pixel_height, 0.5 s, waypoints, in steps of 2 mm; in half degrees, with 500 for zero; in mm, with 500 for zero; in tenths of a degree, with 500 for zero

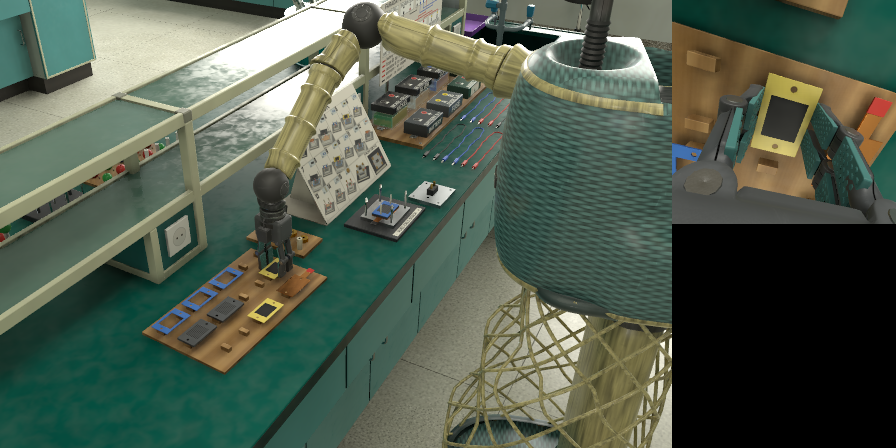R -161 1069 1502, 0 100 0, 84 0 -54, 49. Base. Camera 1934, 0 53 85, 100 0 0

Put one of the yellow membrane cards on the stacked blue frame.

R276247456500500500495 B500500500
